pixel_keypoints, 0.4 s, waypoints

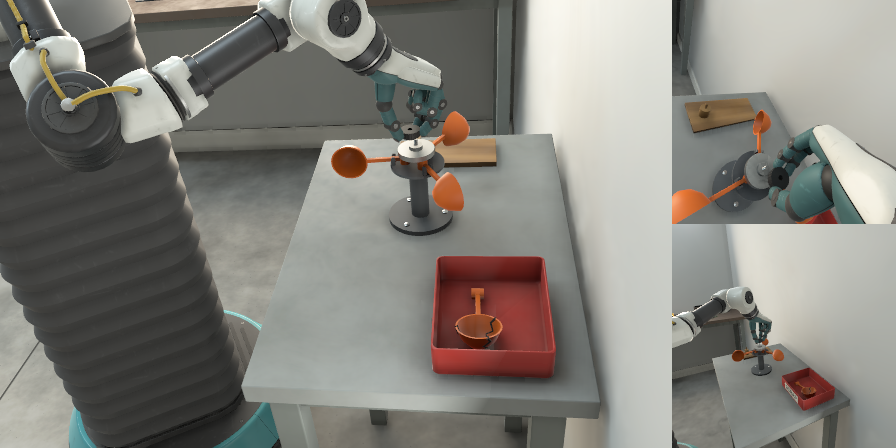R 104 -135 950, 13 80 59, 90 -35 27, 19, tips 15 29 124, 24 63 126, 6 63 125, -10 43 56, -22 42 51. Base. Camera 635, -13 -80 -59

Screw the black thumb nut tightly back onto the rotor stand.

R573233522570355523585348517t502513497i499492498m500495498r500500500l501499501 B500500500
